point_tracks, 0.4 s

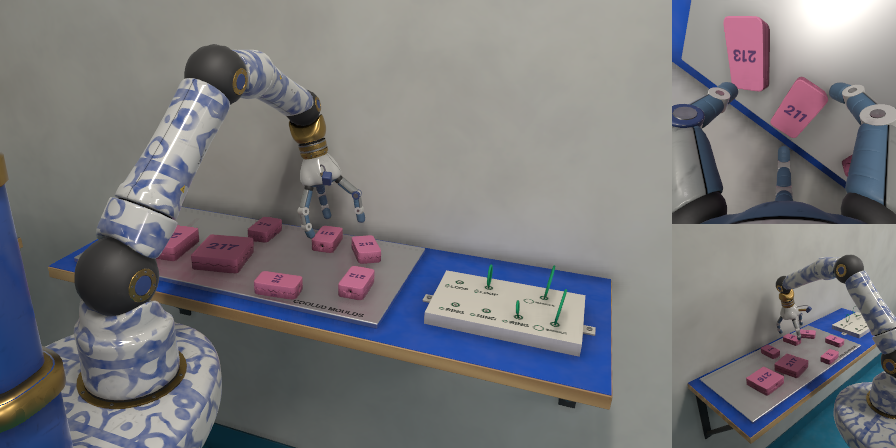R -8 -8 1337, 24 92 31, -92 12 36, 111, tips 0 -64 147, 55 32 147, -55 32 147. Base. Camera 584, 0 -92 -40
0: (317.6, 167.0, 1.300)
1: (359.7, 215.5, 1.313)
2: (304.2, 223.0, 1.361)
3: (0.000, -0.064, 0.147)
4: (0.055, 0.032, 0.147)
5: (-0.055, 0.032, 0.147)
base: (0.000, 0.000, 0.000)

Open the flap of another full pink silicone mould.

0: (317.3, 177.1, 1.309)
1: (359.2, 225.1, 1.322)
2: (303.9, 232.2, 1.370)
